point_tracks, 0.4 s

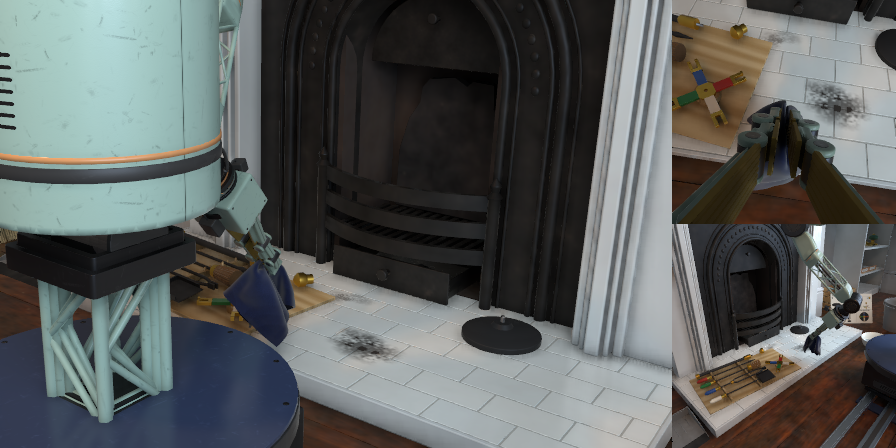R -132 72 1572, 33 58 75, 83 20 -52, 9. Base. Camera 794, 3 -95 -30
0: (241.2, 224.3, 1.483)
1: (260.9, 258.6, 1.580)
2: (272.8, 261.9, 1.565)
base: (0.000, 0.000, 0.000)

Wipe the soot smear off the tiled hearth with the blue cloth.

0: (241.4, 224.3, 1.482)
1: (261.5, 258.6, 1.579)
2: (272.1, 261.6, 1.566)
